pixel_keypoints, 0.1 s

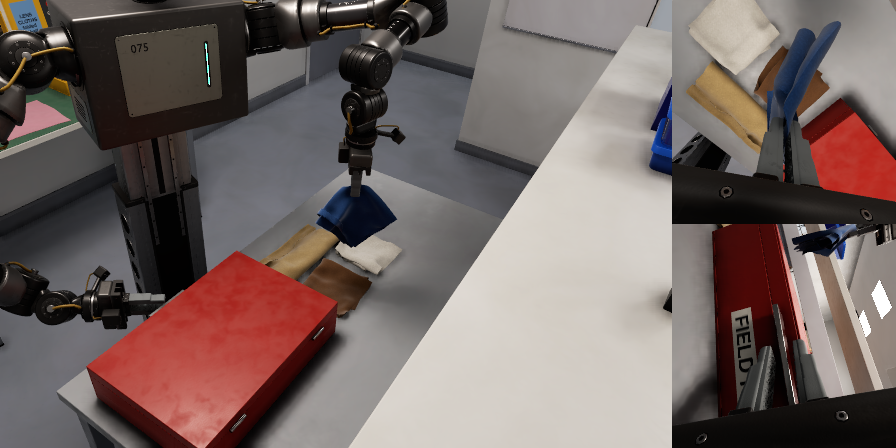R -392 177 1147, 98 -1 20, 12 -77 -63, 19. L 44 -78 1178, -7 79 60, 2 61 -80, 4. Base. Camera 941, 7 -80 -60

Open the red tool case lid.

R270621500328625501327608501 L523378500518451502518444498 B500500500
